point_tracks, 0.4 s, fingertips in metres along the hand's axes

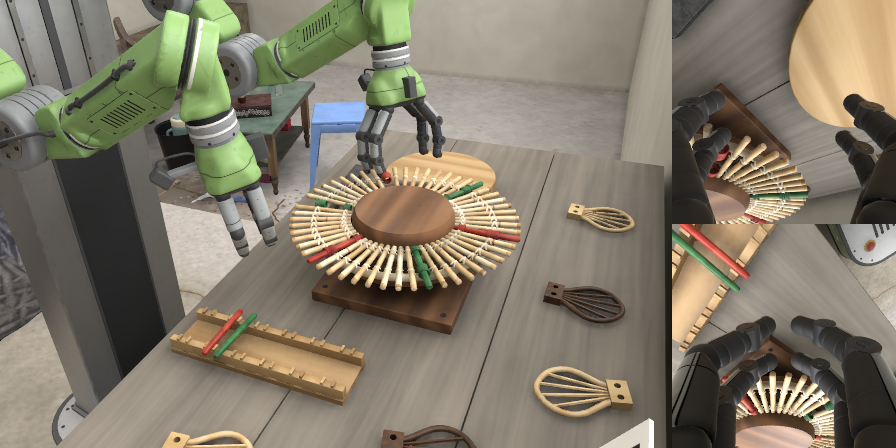R -110 16 801, 21 80 56, -34 -47 81, 12, tips 19 -14 147, 18 14 147, -18 14 147, -18 -14 147. L 111 -110 1007, 16 92 36, 84 -31 44, 99, tips 18 58 147, 18 -57 147, -18 -58 147, -18 57 146. Base. Camera 537, -4 -85 -52
0: (223.4, 156.7, 0.734)
1: (254.7, 241.2, 0.788)
2: (249.3, 229.5, 0.814)
3 thumb: (0.019, -0.014, 0.147)
4 index: (0.018, 0.014, 0.147)
5 middle: (-0.018, 0.014, 0.147)
6 ring: (-0.018, -0.014, 0.147)
10: (393.2, 84.2, 0.964)
11: (429.8, 147.4, 1.033)
12: (372.6, 166.3, 0.981)
13 thumb: (0.018, 0.058, 0.147)
14 index: (0.018, -0.057, 0.147)
15 middle: (-0.018, -0.058, 0.147)
16 ring: (-0.018, 0.057, 0.146)
base: (0.000, 0.000, 0.000)

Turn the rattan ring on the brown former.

0: (224.2, 173.5, 0.703)
1: (245.4, 263.0, 0.757)
2: (233.5, 251.4, 0.779)
5 middle: (-0.018, 0.015, 0.147)
10: (356.0, 90.1, 0.944)
11: (391.8, 152.3, 1.023)
12: (336.2, 173.9, 0.962)
14 index: (0.018, -0.058, 0.147)
16 ring: (-0.018, 0.058, 0.146)
